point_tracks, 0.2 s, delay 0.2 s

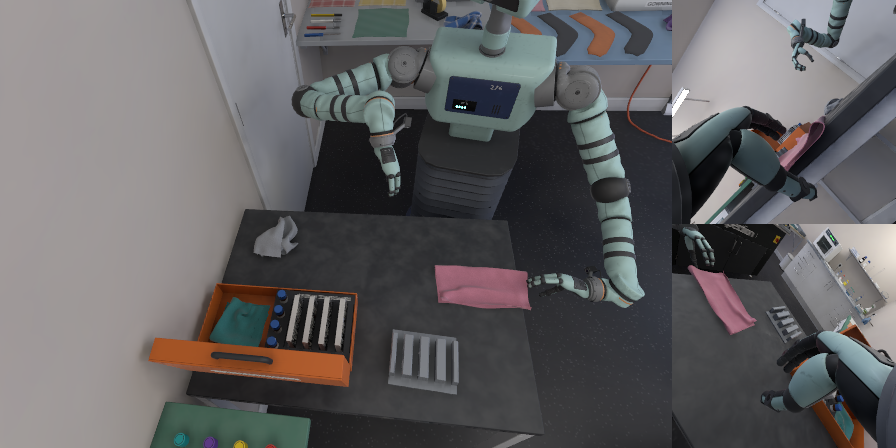R 149 -105 1043, 8 59 80, 16 79 -59, 36, tips 13 15 104, 18 64 105, 4 64 105. L 554 177 1062, -73 35 58, 68 47 56, 72, tips 13 3 104, 18 -81 105, 3 -81 105. Base. Camera 1010, -8 -59 -80
0: (391.7, 151.3, 0.946)
1: (387.5, 176.7, 1.059)
2: (392.5, 191.8, 1.026)
3: (0.013, 0.015, 0.104)
4: (0.018, 0.064, 0.105)
5: (0.004, 0.064, 0.105)
10: (584.6, 275.6, 0.991)
11: (542.4, 293.6, 1.087)
12: (529.6, 280.9, 1.036)
13: (0.013, 0.003, 0.104)
14: (0.018, -0.081, 0.105)
15: (0.003, -0.081, 0.105)
base: (0.000, 0.000, 0.000)

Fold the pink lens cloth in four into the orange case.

0: (391.7, 151.3, 0.946)
1: (387.4, 176.7, 1.059)
2: (392.4, 191.7, 1.026)
5: (0.004, 0.065, 0.105)
10: (577.5, 275.2, 0.993)
11: (536.0, 293.1, 1.089)
12: (523.0, 280.5, 1.037)
13: (0.013, 0.003, 0.105)
14: (0.018, -0.082, 0.105)
15: (0.003, -0.082, 0.105)
